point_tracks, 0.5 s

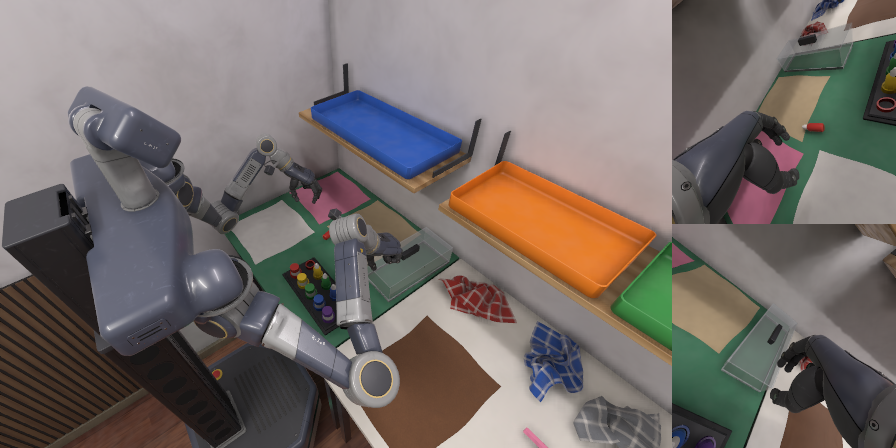R 125 107 948, 6 72 70, 82 -43 37, 33, tips 15 23 125, 23 71 125, 6 71 125, -10 40 66, -21 39 60. L -110 -91 1226, 4 77 64, -100 -2 9, 46, tips 15 -16 124, 24 -77 125, 6 -77 125, -10 -40 66, -21 -39 60. Base. Camera 915, -6 -72 -69
0: (381.4, 231.1, 0.865)
1: (372.4, 265.7, 0.938)
2: (387.2, 256.7, 0.958)
3: (0.015, 0.023, 0.125)
4: (0.023, 0.071, 0.125)
5: (0.006, 0.071, 0.125)
6: (-0.010, 0.040, 0.066)
7: (-0.021, 0.039, 0.060)
10: (301.3, 168.9, 1.149)
11: (295.7, 197.7, 1.229)
12: (313.8, 197.9, 1.223)
13: (0.015, -0.016, 0.124)
14: (0.024, -0.077, 0.125)
15: (0.006, -0.077, 0.125)
16: (-0.010, -0.040, 0.066)
17: (-0.021, -0.039, 0.060)
base: (0.000, 0.000, 0.000)

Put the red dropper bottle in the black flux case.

0: (381.4, 231.1, 0.864)
1: (372.3, 265.7, 0.938)
2: (387.2, 256.6, 0.958)
3: (0.015, 0.022, 0.125)
10: (308.9, 177.1, 1.158)
11: (302.1, 205.1, 1.237)
12: (319.2, 208.0, 1.221)
